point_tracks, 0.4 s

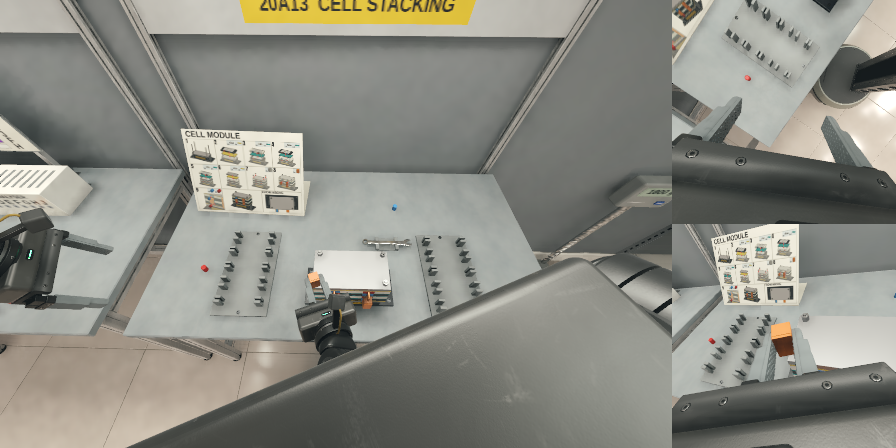R -48 133 557, -30 -52 80, 95 -26 19, 21. L -444 96 459, 32 37 87, 36 81 -47, 100. Base. Camera 1600, 0 -59 -81
0: (329.0, 326.3, 0.461)
1: (305.3, 284.1, 0.553)
2: (322.6, 278.6, 0.561)
10: (3.7, 258.6, 0.354)
11: (96.5, 304.5, 0.431)
12: (102.5, 246.6, 0.487)
base: (0.000, 0.000, 0.000)

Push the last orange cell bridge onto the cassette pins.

0: (329.4, 326.4, 0.461)
1: (310.1, 282.7, 0.555)
2: (318.6, 280.0, 0.559)
10: (3.4, 258.9, 0.353)
11: (96.4, 304.8, 0.430)
12: (102.3, 246.8, 0.487)
base: (-0.036, 0.004, -0.217)
